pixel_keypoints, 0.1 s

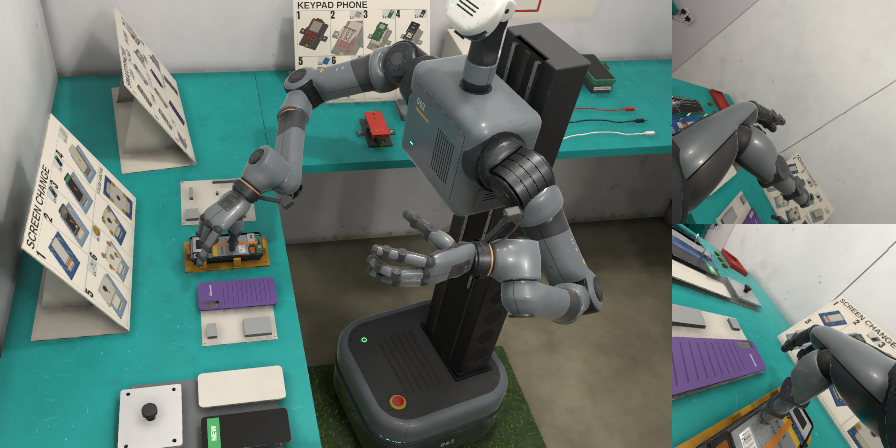R -266 61 1518, -33 82 48, -60 21 -77, 61, tips 17 -7 124, 28 99 125, 6 44 75, -13 40 66. L 97 19 1144, -85 -46 26, 50 -56 67, 96, tips 17 13 122, 29 -106 123, 6 -107 125, -18 -107 121. Base. Camera 1164, 7 -73 -68

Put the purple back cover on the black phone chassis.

R394478494393537496370555493t500500500i500500501m500500500r500500500 L621567500 B500500500
